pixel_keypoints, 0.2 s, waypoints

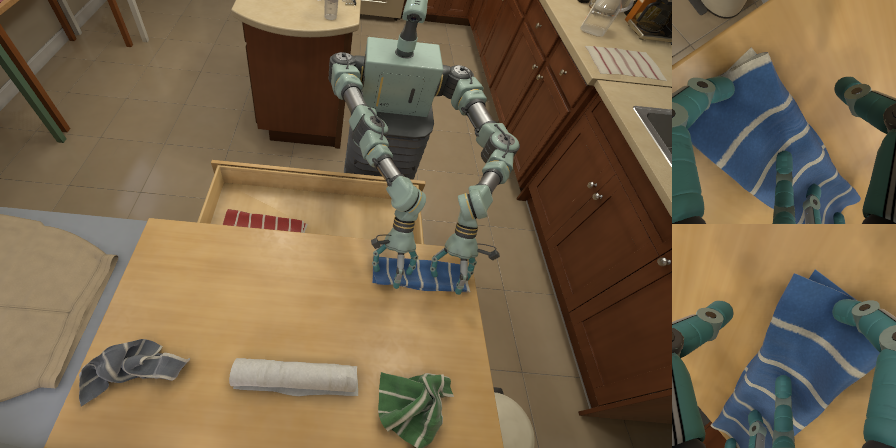R 176 150 1084, -10 92 39, 3 -38 92, 95, tips 0 -56 147, 48 26 147, -49 27 146. L 355 168 1087, -10 92 38, -3 38 -92, 95, tips 0 56 147, 48 -27 147, -48 -27 147. Base. Camera 1848, 7 -57 -82

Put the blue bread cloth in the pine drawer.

R564517506559587502555556509t500500500i500503500m500500501 L625526506621596502610564509t500499500i500499500m500500500 B500500500
